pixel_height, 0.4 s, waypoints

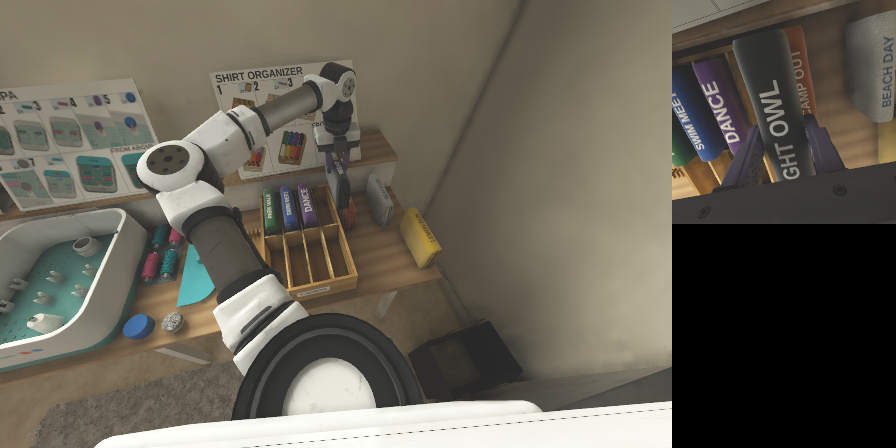R 3 413 541, 0 100 1, 97 0 23, 39. Base. Camera 642, 0 78 62, 100 0 0

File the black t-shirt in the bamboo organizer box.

R321170226499499500487 B500500500
